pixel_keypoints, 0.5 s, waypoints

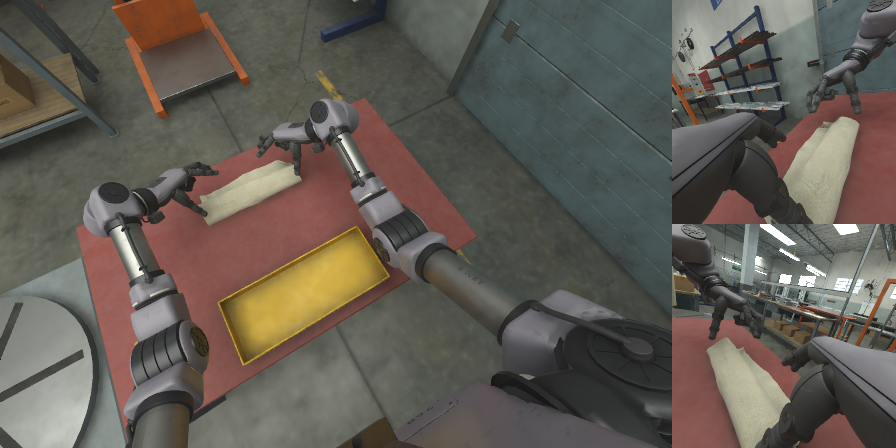R -161 -176 752, -39 58 71, -87 -48 -9, 96, tips 15 -11 123, 26 103 125, 5 105 125, -11 40 66, -27 38 59. L -347 -86 719, 45 16 88, -15 98 -11, 96, tips 15 11 123, 26 -104 125, 5 -105 125, -11 -40 66, -27 -38 59. Base. Camera 711, 0 -36 -93

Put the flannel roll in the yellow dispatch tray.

R454360514457434482423400503t500500500i500501500m500500500r500500500l500500499 L330436516376486492381429506t501500501i500499500m500500500r500501500l500500500 B500500500
